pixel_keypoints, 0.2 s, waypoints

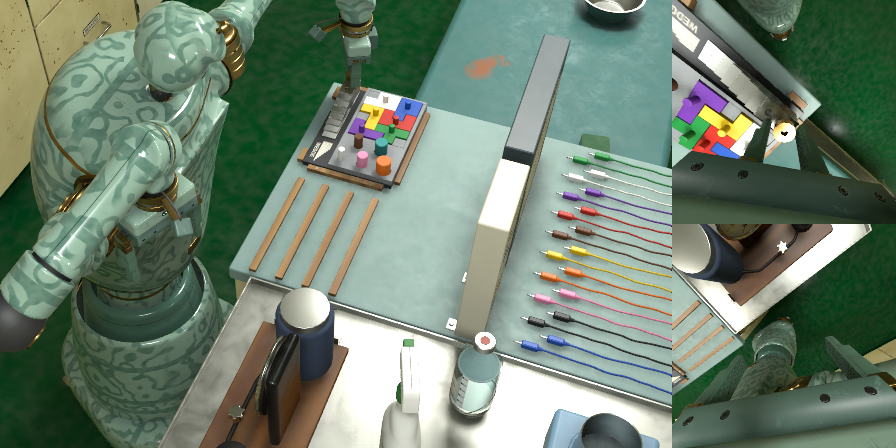R -258 39 1406, -3 65 76, -68 54 -49, 110. L 37 -317 1988, -2 65 76, -15 -75 64, 35. Base. Camera 1359, 2 -66 -75

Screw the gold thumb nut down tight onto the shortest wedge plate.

R319457500 L518209500508266498523287502 B500500500
